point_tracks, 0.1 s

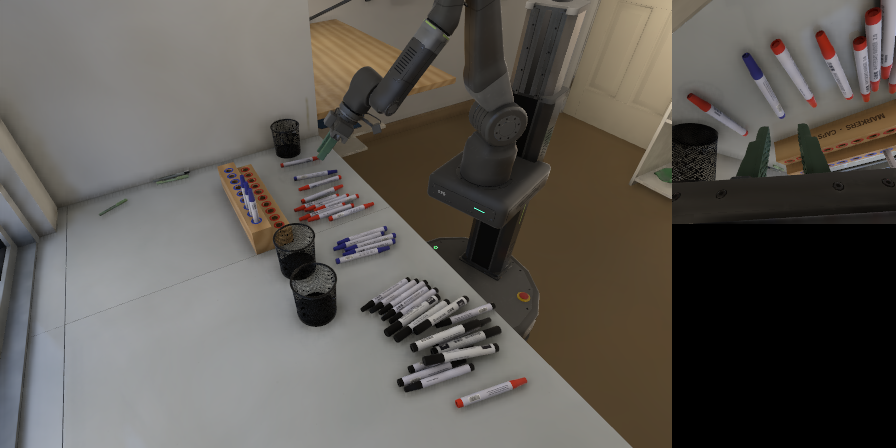R -40 -203 1148, -56 69 46, 4 58 -82, 28. Base. Camera 1503, -4 -76 -65
0: (345.0, 117.1, 1.092)
1: (320.9, 147.8, 1.167)
2: (321.2, 155.2, 1.128)
base: (0.000, 0.000, 0.000)

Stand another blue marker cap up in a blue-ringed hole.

0: (348.9, 117.8, 1.114)
1: (324.1, 148.2, 1.185)
2: (326.8, 156.2, 1.147)
